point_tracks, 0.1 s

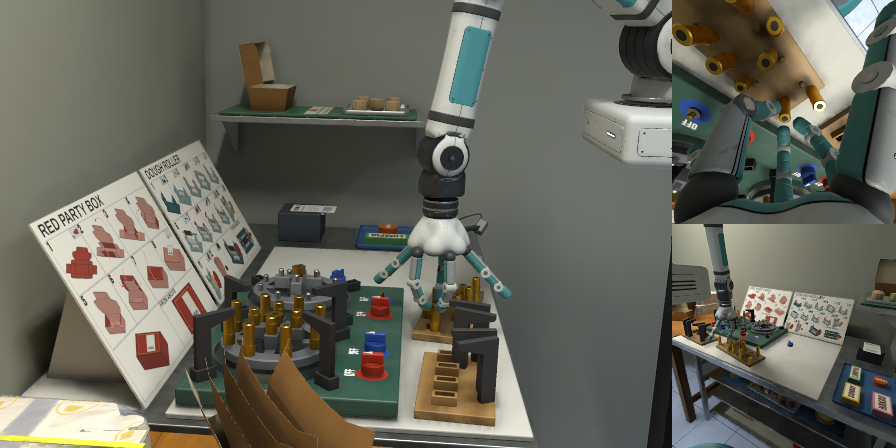R 172 130 1368, -2 97 23, -33 21 -92, 24, tips 0 -20 147, 113 -37 129, 12 16 146, -12 16 147, -113 -37 129. Base. Camera 525, 2 -97 -24
0: (438.2, 231.2, 1.340)
1: (437.7, 295.2, 1.388)
2: (432.2, 302.9, 1.348)
3: (0.000, -0.020, 0.147)
4: (0.113, -0.037, 0.129)
5: (0.012, 0.016, 0.146)
6: (-0.012, 0.016, 0.147)
7: (-0.113, -0.037, 0.129)
base: (0.000, 0.000, 0.000)

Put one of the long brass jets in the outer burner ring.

0: (438.2, 235.8, 1.342)
1: (437.2, 300.1, 1.387)
2: (432.4, 306.8, 1.353)
3: (0.000, -0.015, 0.147)
4: (0.112, -0.036, 0.130)
5: (0.010, 0.012, 0.146)
6: (-0.009, 0.012, 0.147)
7: (-0.113, -0.036, 0.129)
